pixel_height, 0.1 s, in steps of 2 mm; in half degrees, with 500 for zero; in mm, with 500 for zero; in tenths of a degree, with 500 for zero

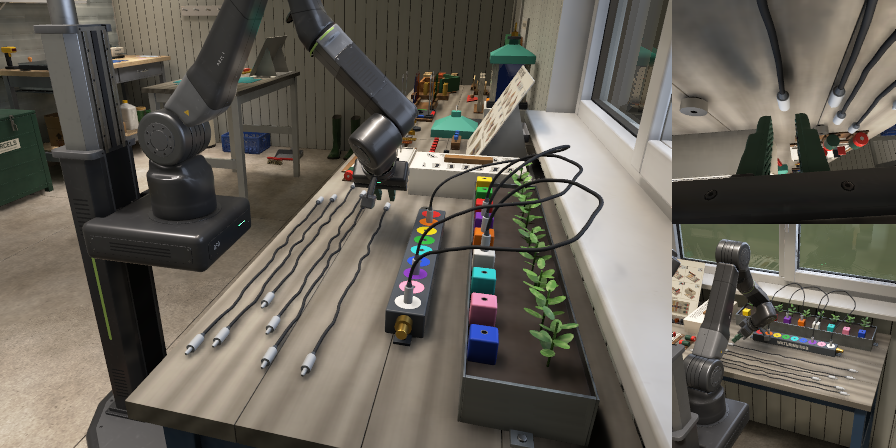R 110 381 1060, 18 71 68, -97 0 26, 19. Base. Camera 1278, 0 39 92, 100 1 0

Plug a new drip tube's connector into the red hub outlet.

R385198440500500500500 B500500500
